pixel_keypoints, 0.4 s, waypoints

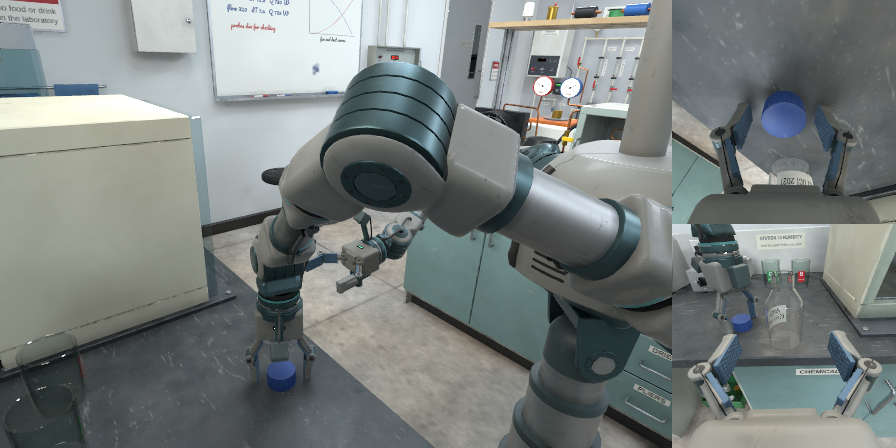R -31 107 821, -77 31 -56, -64 -31 70, 96. L -91 247 675, -3 93 38, -100 1 -9, 72. Camera 505, 3 -92 -38

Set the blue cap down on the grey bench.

R527546500 L442570448
